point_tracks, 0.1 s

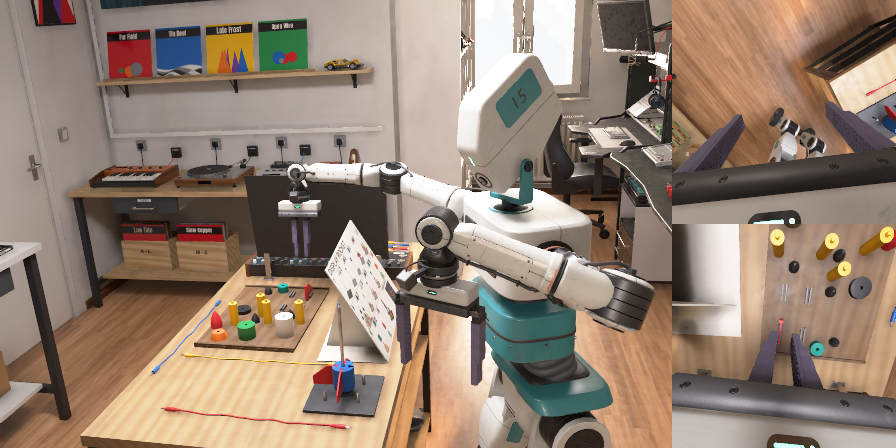R -107 90 2080, 4 98 20, -96 -1 27, 21. L 185 251 1157, 7 95 31, -80 -14 59, 128. Base. Camera 890, -7 -95 -31
0: (299.3, 214.4, 2.057)
1: (307.4, 251.5, 2.075)
2: (295.3, 251.1, 2.086)
10: (437.9, 303.1, 1.119)
11: (403.3, 354.0, 1.200)
12: (477.9, 376.0, 1.113)
base: (0.000, 0.000, 0.000)

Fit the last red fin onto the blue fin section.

0: (303.6, 225.9, 2.079)
1: (312.0, 262.0, 2.103)
2: (299.9, 261.7, 2.113)
10: (437.8, 303.3, 1.119)
11: (403.2, 354.2, 1.200)
12: (477.8, 376.2, 1.113)
